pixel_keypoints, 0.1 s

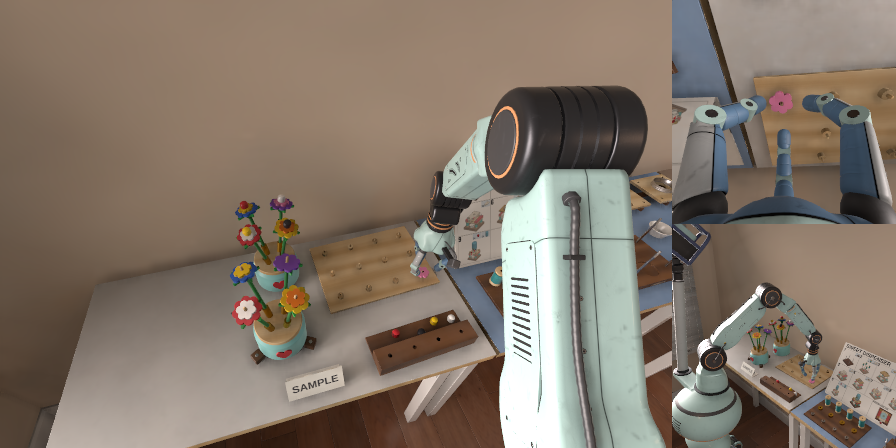R 234 105 832, -2 70 72, -96 -21 19, 48, tips 0 -32 146, 28 16 147, -28 16 147. Base. Head -16 46. Camera 1533, 0 -70 -72

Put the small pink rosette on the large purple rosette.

R597517509601566508572556510t500499500i500500500m500500500 E500500
